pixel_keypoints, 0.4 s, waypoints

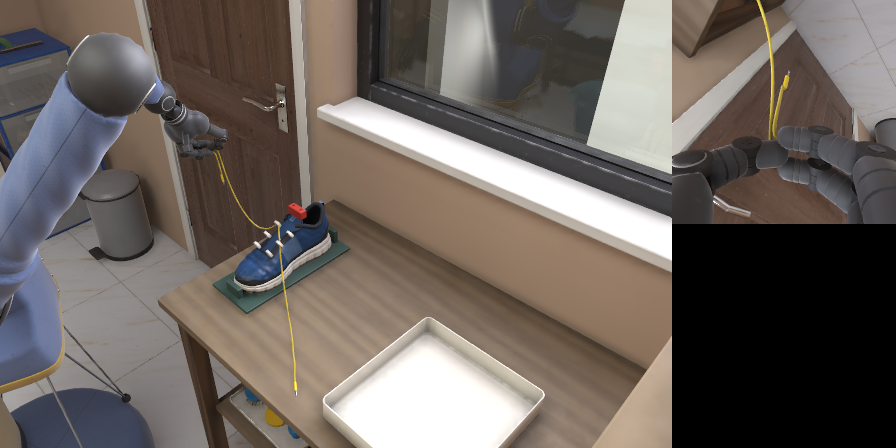R -339 -202 1569, 26 34 90, -96 23 19, 0, tips 0 -7 158, 15 3 159, -15 5 159. Base. Camera 961, -2 -81 -59

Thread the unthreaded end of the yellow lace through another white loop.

R372369458398398461388404461t500505497i500495497m500497498 B500500500
